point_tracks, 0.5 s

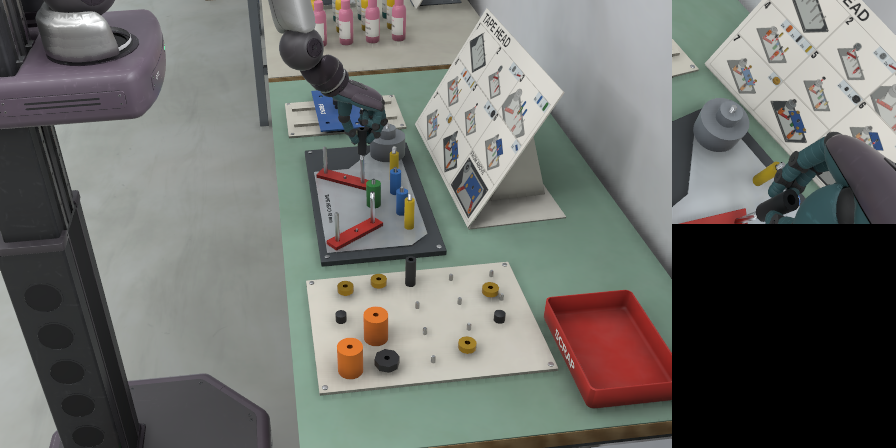R 49 -168 1498, 4 82 57, 93 -25 29, 9, tips 15 35 124, 24 59 125, 7 59 125, -10 43 56, -22 41 51. Base. Camera 845, -3 -82 -57
0: (358.8, 77.7, 1.429)
1: (353.2, 137.1, 1.493)
2: (367.3, 133.9, 1.502)
3: (0.015, 0.035, 0.124)
4: (0.024, 0.059, 0.125)
5: (0.007, 0.059, 0.125)
6: (-0.010, 0.043, 0.056)
7: (-0.022, 0.041, 0.051)
base: (0.000, 0.000, 0.000)

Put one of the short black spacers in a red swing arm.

0: (358.9, 88.8, 1.438)
1: (355.3, 146.3, 1.506)
2: (364.8, 144.0, 1.512)
3: (0.016, 0.044, 0.121)
4: (0.023, 0.054, 0.123)
5: (0.006, 0.055, 0.123)
7: (-0.021, 0.041, 0.051)
